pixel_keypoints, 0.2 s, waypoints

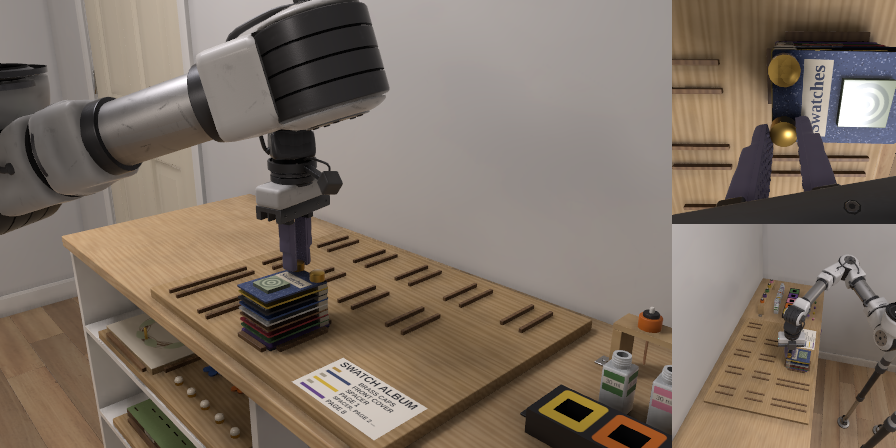R -58 52 909, 2 95 32, -60 27 -76, 20. Base. Camera 448, -2 -95 -32

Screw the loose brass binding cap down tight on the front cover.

R456435500474544500446558499 B500500500
